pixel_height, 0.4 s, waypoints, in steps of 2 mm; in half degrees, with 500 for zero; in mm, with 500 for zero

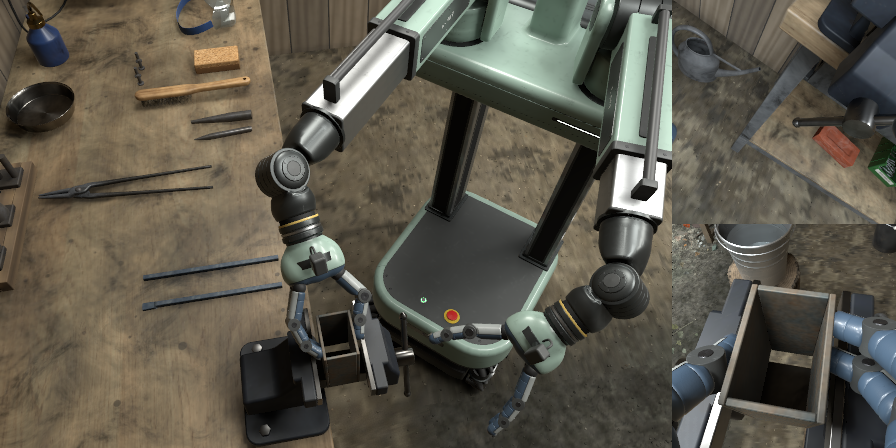R -6 724 334, 31 61 -73, -92 0 -38, 45, tips 0 -31 145, 12 33 147, -12 30 146. L 185 792 298, -77 58 -28, -54 -34 77, 126, tips 0 75 145, 12 -74 147, -12 -74 147. Camera 1777, -1 80 59, 100 1 0

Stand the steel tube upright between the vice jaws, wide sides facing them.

R336338525500500500485t500532488i500469491m500472491 L467379493
